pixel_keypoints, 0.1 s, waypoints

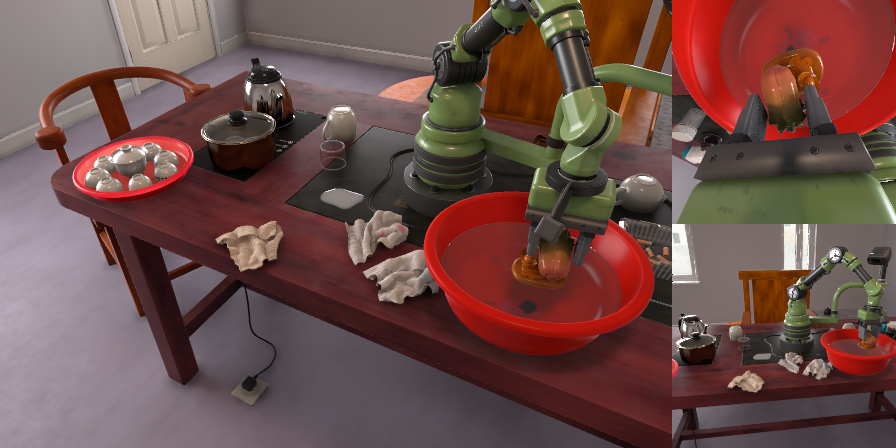R 300 30 699, 4 80 60, -91 -21 34, 48. Camera 593, -4 -80 -60

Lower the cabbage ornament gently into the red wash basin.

R734480549738591545692574542
